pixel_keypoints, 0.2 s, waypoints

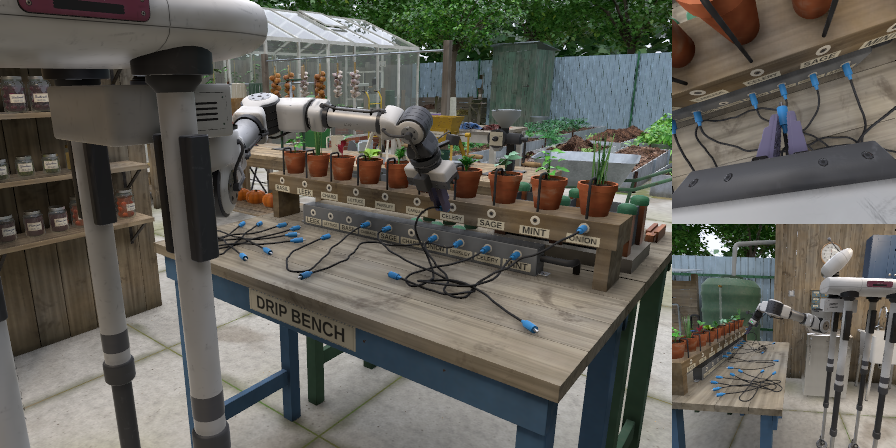R 251 -44 1229, 38 74 56, 69 18 -70, 11. Base. Camera 438, -1 -97 -26

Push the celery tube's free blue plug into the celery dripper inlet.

R589417535598474533605476540 B500500500
